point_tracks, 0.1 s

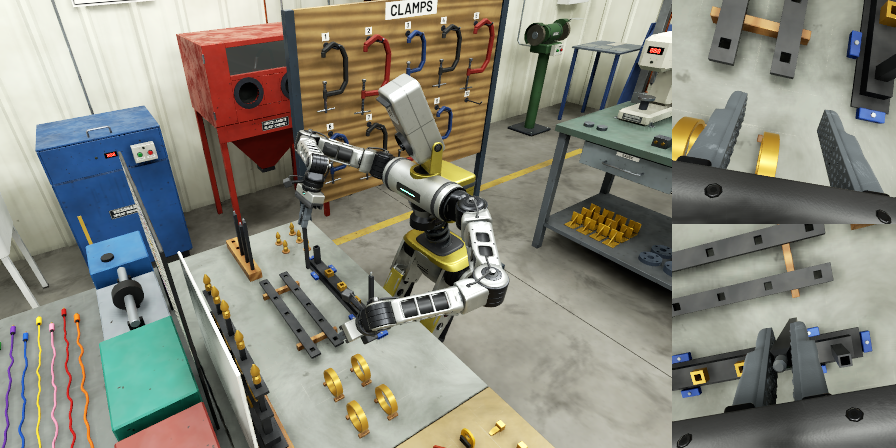R -111 -5 1426, -25 90 36, -51 -44 74, 12. L 43 296 1166, -28 40 87, 86 -30 41, 55. Base. Camera 1019, -4 -84 -53
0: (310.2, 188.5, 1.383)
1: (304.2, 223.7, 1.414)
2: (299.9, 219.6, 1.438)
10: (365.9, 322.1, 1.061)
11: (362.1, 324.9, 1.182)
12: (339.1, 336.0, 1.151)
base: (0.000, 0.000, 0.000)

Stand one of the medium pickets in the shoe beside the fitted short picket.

0: (322.8, 193.0, 1.351)
1: (315.5, 228.1, 1.386)
2: (312.6, 225.4, 1.401)
10: (366.1, 322.3, 1.061)
11: (362.3, 325.1, 1.182)
12: (339.3, 336.2, 1.151)
